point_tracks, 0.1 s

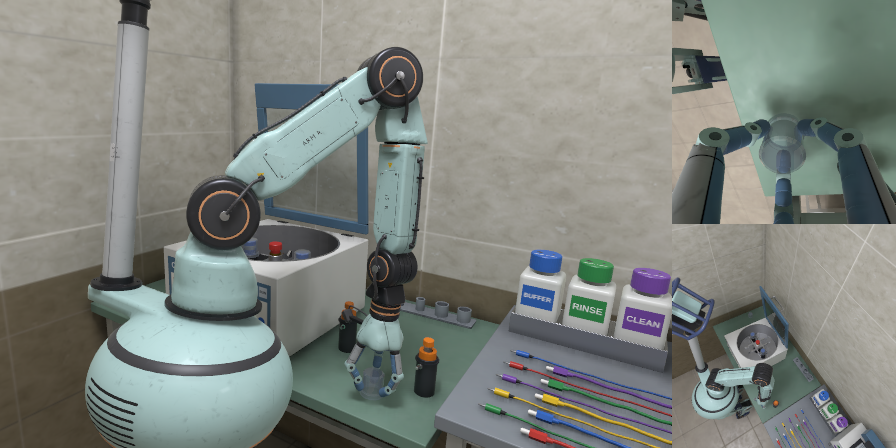R 75 325 979, -13 97 21, 94 6 32, 37, tips 0 -26 146, 22 13 147, -24 13 146. Base. Camera 1296, 4 -97 -24
0: (380.6, 328.2, 0.953)
1: (358.5, 383.0, 0.969)
2: (384.3, 381.6, 0.988)
3: (0.000, -0.026, 0.146)
4: (0.022, 0.013, 0.147)
5: (-0.024, 0.013, 0.146)
base: (0.000, 0.000, 0.000)

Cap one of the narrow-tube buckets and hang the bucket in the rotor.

0: (384.1, 314.9, 0.948)
1: (365.4, 370.1, 0.967)
2: (384.2, 369.1, 0.981)
3: (0.000, -0.013, 0.141)
4: (0.005, 0.003, 0.138)
5: (-0.006, 0.003, 0.138)
